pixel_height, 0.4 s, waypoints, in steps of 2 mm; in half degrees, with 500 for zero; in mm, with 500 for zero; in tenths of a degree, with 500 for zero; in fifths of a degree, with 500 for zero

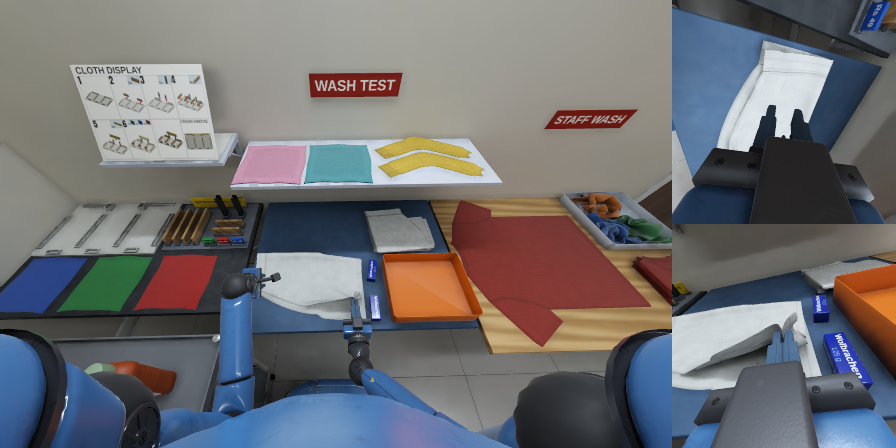R 70 837 314, -2 20 98, 100 0 2, 4. L -279 773 375, -3 87 50, -5 -50 86, 24. Base. Head 0 50. Camera 1688, 0 77 64, 100 0 0

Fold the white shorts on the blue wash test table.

R353308417502500500499 L260280457 B500500500
